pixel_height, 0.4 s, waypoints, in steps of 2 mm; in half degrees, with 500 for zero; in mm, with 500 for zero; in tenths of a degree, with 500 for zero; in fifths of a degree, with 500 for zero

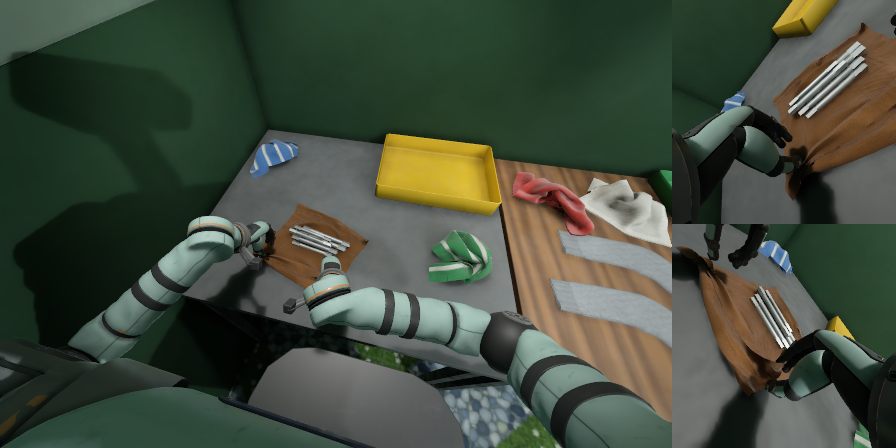R -27 563 239, 0 100 7, 4 -7 100, 22, tips 13 22 104, 18 57 105, 3 57 105. L -194 549 324, 0 100 0, -31 0 -95, 22, tips 13 -22 104, 18 -57 105, 3 -57 105. Base. Head 14 49. Camera 1382, -2 81 58, 100 2 0

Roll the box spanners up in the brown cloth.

R329277409500500500493t500505500i500497500m500496500 L266246416500500500499t500500500i500501500m500500501 B500500500 E499500
